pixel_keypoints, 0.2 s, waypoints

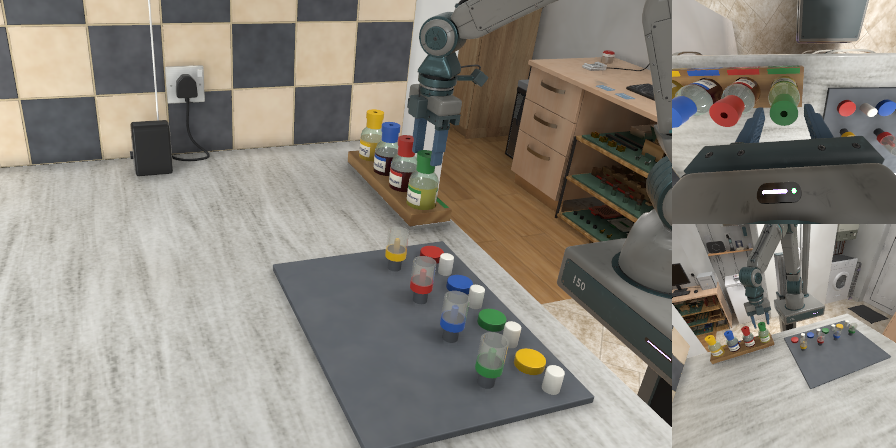R 175 -137 1244, -6 88 48, 41 46 -79, 57. Camera 603, 6 -88 -47

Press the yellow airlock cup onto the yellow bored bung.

R598299499580380498601401498
